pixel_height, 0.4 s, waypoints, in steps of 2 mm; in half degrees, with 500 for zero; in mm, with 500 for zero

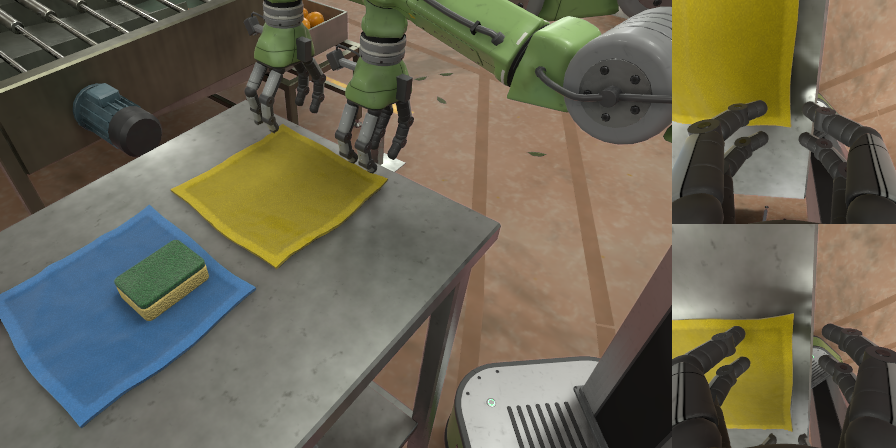R -94 459 755, -5 100 -6, 68 8 73, 76, tips 18 -46 147, 18 46 147, -18 46 147, -18 -46 147. L 46 456 628, -5 100 -5, 67 7 74, 34, tips 18 25 147, 18 -25 147, -18 -25 147, -18 25 147. Camera 1358, -2 69 72, 100 2 0

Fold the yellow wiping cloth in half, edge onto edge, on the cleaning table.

R287114446501500499487t500508500i500491500m500491500r500509500 L371157446500501500501t500501500i500500500m500500500r500500500
